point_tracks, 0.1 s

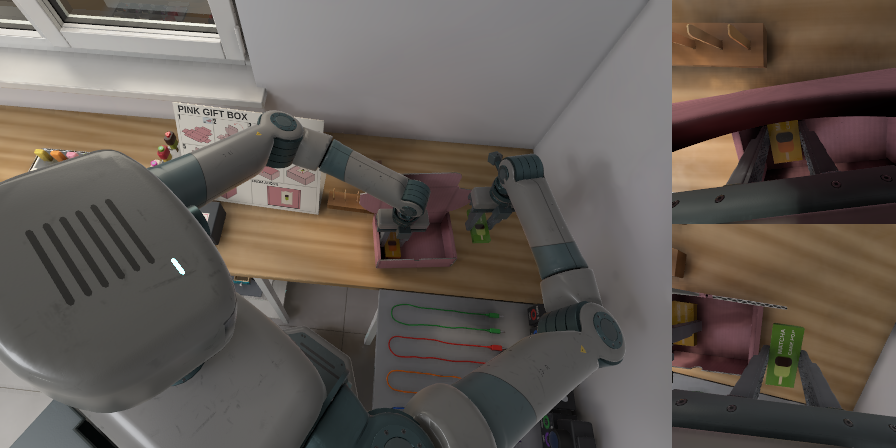R 389 2 1026, 1 43 90, 100 -3 0, 45. L 166 52 1120, -6 43 90, 100 0 6, 45. Base. Camera 1056, 0 -43 -90
0: (494.8, 202.7, 0.917)
1: (466.3, 224.1, 1.026)
2: (490.1, 223.4, 1.026)
10: (399.4, 223.0, 1.012)
11: (401.7, 240.6, 1.122)
12: (380.1, 240.6, 1.118)
base: (0.000, 0.000, 0.000)

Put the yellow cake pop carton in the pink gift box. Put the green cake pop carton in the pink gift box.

0: (494.8, 202.7, 0.917)
1: (466.6, 224.0, 1.026)
2: (489.9, 223.4, 1.026)
10: (399.4, 223.4, 1.015)
11: (402.8, 240.8, 1.125)
12: (378.9, 240.9, 1.120)
